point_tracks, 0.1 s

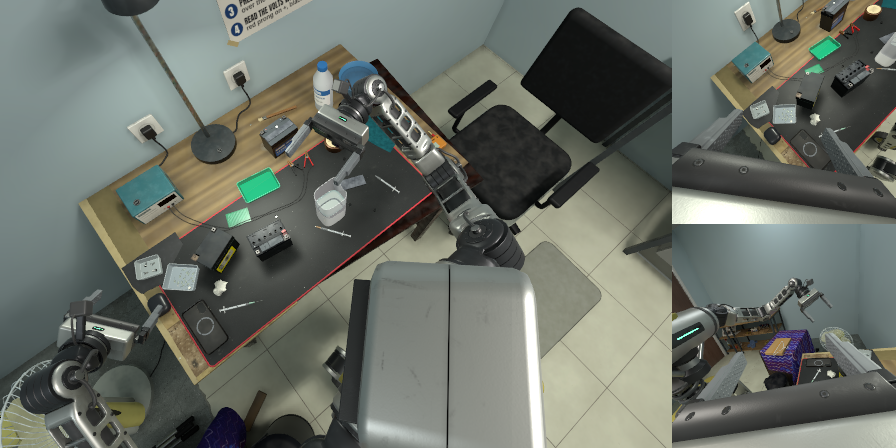R -44 -121 671, -56 80 -22, -83 -52 23, 110. L -435 168 686, -8 -36 93, 93 31 20, 110. Base. Camera 1019, 0 -34 -94
0: (346.0, 120.3, 0.697)
1: (339.9, 178.9, 0.656)
2: (288.1, 148.6, 0.686)
10: (90.9, 343.7, 0.574)
11: (158.6, 311.5, 0.698)
12: (92.7, 295.2, 0.673)
base: (0.000, 0.000, 0.000)

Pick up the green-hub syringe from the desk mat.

0: (346.0, 120.3, 0.697)
1: (339.9, 178.8, 0.656)
2: (288.1, 148.5, 0.686)
10: (119.7, 325.2, 0.648)
11: (182.3, 311.9, 0.766)
12: (133.7, 282.5, 0.761)
